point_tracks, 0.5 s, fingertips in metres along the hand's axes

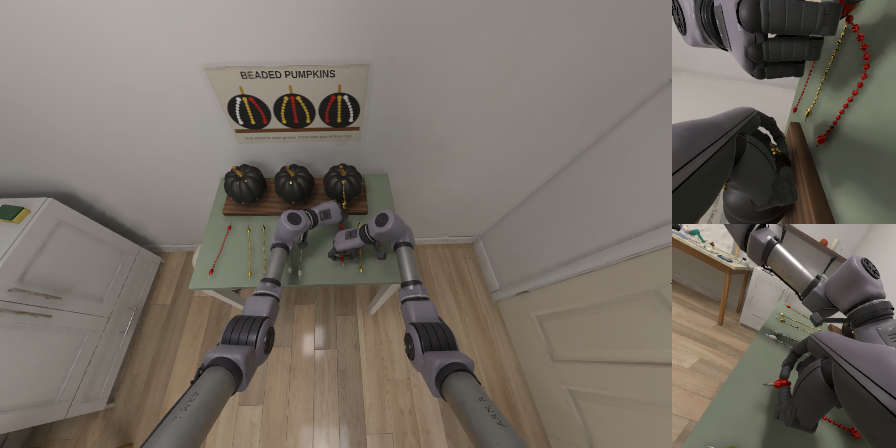R 18 121 778, -15 63 76, -99 -14 -7, 1, tips 14 35 108, 22 57 109, 5 45 63, -12 43 56, -28 40 51. L -7 -41 843, 12 -24 96, -98 12 15, 11, tips 15 -28 109, 22 -64 110, 5 -44 74, -11 -41 66, -27 -37 59. Base. Head 0 60. Camera 1592, 0 -50 -87
0: (346.7, 237.7, 0.687)
1: (343.2, 258.3, 0.778)
2: (337.3, 257.5, 0.777)
3 thumb: (0.014, 0.035, 0.108)
4 index: (0.022, 0.057, 0.109)
5 middle: (0.005, 0.045, 0.063)
6 ring: (-0.012, 0.043, 0.056)
7 little: (-0.028, 0.040, 0.051)
10: (328.4, 219.2, 0.728)
11: (329.1, 212.7, 0.846)
12: (337.0, 211.6, 0.841)
13 thumb: (0.015, -0.028, 0.109)
14 index: (0.022, -0.064, 0.110)
15 middle: (0.005, -0.044, 0.074)
16 ring: (-0.011, -0.041, 0.066)
17 little: (-0.027, -0.037, 0.059)
base: (0.000, 0.000, 0.000)
head: (0.002, 1.046)

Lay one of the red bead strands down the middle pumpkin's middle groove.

0: (353.4, 243.4, 0.671)
1: (344.9, 255.1, 0.779)
2: (339.4, 255.4, 0.773)
3 thumb: (0.016, 0.041, 0.105)
4 index: (0.021, 0.052, 0.106)
7 little: (-0.027, 0.040, 0.051)
10: (331.1, 225.3, 0.740)
11: (331.5, 218.0, 0.858)
12: (339.4, 217.1, 0.853)
13 thumb: (0.015, -0.029, 0.109)
14 index: (0.023, -0.064, 0.110)
16 ring: (-0.012, -0.040, 0.066)
17 little: (-0.027, -0.038, 0.059)
